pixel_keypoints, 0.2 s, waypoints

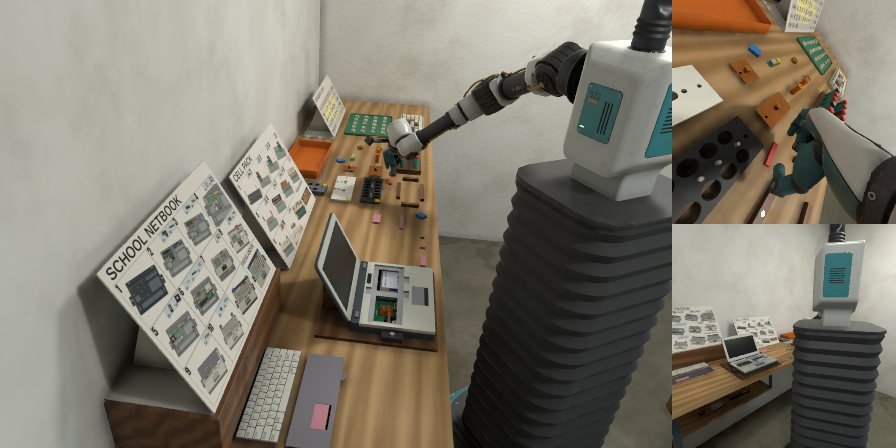R 196 -187 1884, 6 86 51, -12 -50 86, 30, tips 16 16 107, 16 78 108, 6 44 74, -10 40 66, -22 39 60. Base. Camera 810, 3 -87 -50

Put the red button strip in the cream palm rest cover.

R552378499554428497551418502t500499500i500500500m500500500r500500500l500500500
